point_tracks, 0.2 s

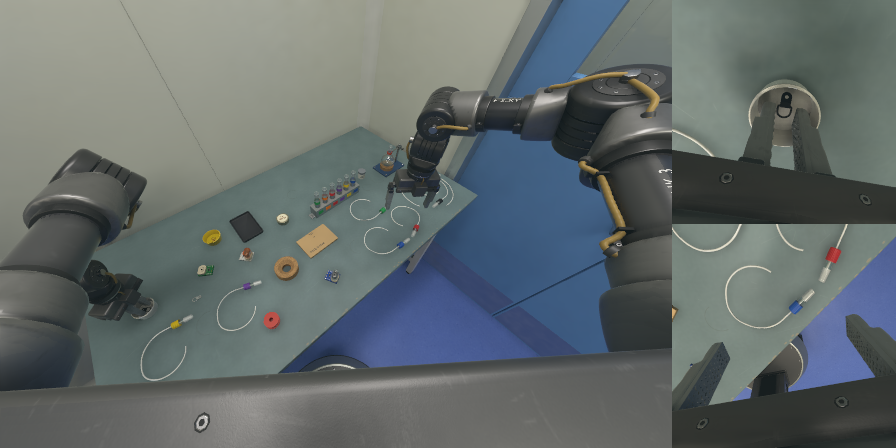R 221 -62 694, 0 60 80, 100 -4 3, 110. L -580 250 671, 0 60 80, 4 -80 60, 18. Base. Camera 714, 0 -60 -80
0: (417.5, 172.8, 0.599)
1: (385.4, 203.9, 0.692)
2: (426.8, 202.3, 0.697)
10: (109.3, 292.1, 0.575)
11: (144.8, 300.2, 0.682)
12: (137.7, 313.0, 0.659)
base: (0.000, 0.000, 0.000)

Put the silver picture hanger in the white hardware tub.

0: (417.7, 172.9, 0.599)
1: (385.5, 204.0, 0.692)
2: (426.9, 202.3, 0.696)
10: (101.5, 285.1, 0.546)
11: (139.7, 294.7, 0.653)
12: (132.5, 307.9, 0.630)
